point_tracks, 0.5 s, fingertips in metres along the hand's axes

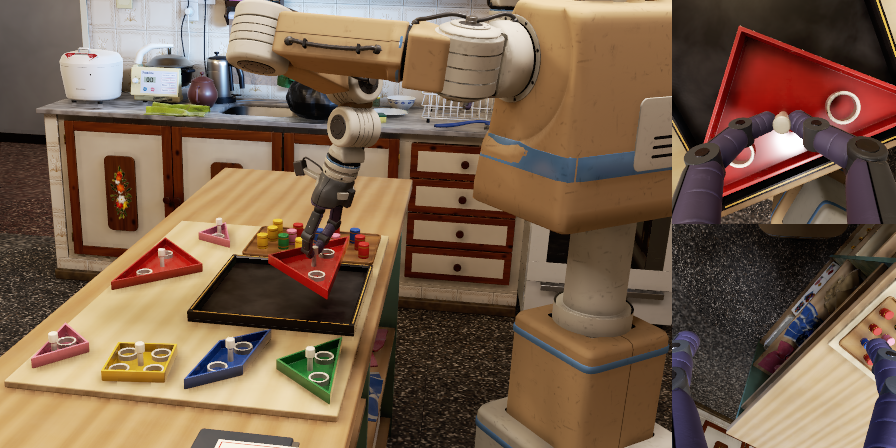R 322 -247 1614, -2 95 31, -88 13 -45, 126, tips 0 -74 146, 0 74 147. L -36 43 1414, -28 85 45, 51 -26 82, 7, tips 0 11 145, 0 -13 146. Base. Camera 1430, 3 -95 -31
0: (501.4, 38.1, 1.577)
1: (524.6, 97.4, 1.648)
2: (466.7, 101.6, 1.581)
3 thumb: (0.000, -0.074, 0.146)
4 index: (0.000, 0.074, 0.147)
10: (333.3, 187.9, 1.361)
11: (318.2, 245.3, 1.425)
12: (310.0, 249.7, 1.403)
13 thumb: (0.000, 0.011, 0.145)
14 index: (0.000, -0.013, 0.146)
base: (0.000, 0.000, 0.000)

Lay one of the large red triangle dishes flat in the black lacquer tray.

0: (501.2, 38.1, 1.577)
1: (524.3, 97.4, 1.647)
2: (466.5, 101.5, 1.580)
10: (353.6, 203.1, 1.372)
11: (337.2, 260.5, 1.433)
12: (331.4, 263.8, 1.416)
13 thumb: (0.000, -0.010, 0.133)
14 index: (0.000, 0.020, 0.127)
